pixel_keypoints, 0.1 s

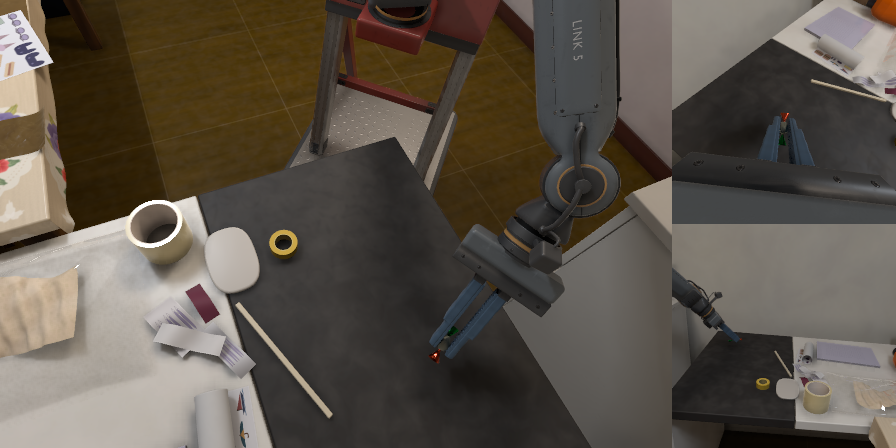R 159 171 564, -46 80 37, -78 -57 26, 15. Camera 634, 6 -48 -87

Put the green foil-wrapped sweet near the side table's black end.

R674604529637706526619689521
